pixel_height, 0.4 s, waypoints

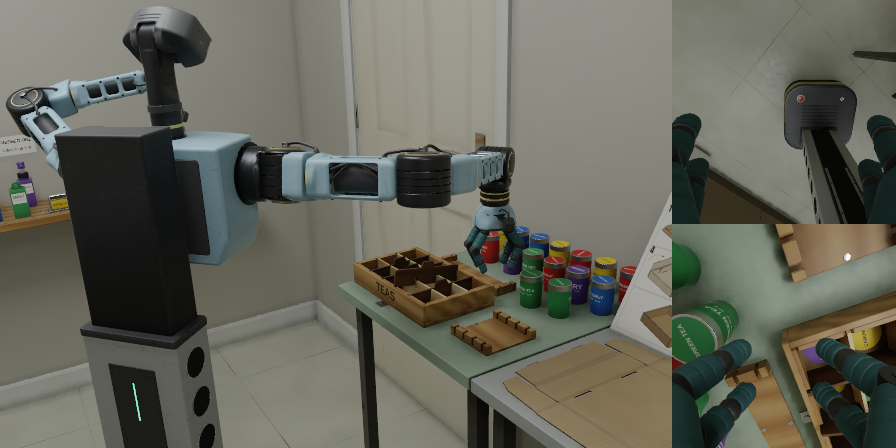R 305 545 1322, 0 100 0, -99 0 -14, 44, tips 18 -30 131, 19 30 131, -19 30 131, -19 -30 131. L -439 356 1629, 0 100 0, 93 0 -37, 112, tips 19 66 131, 19 -66 131, -19 -66 131, -19 66 131. Base. Camera 649, -2 31 95, 100 7 0

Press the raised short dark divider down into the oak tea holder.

R492261104500500500501t500500500i500500500m500499500r500500500 L171165293500500500500 B478457527
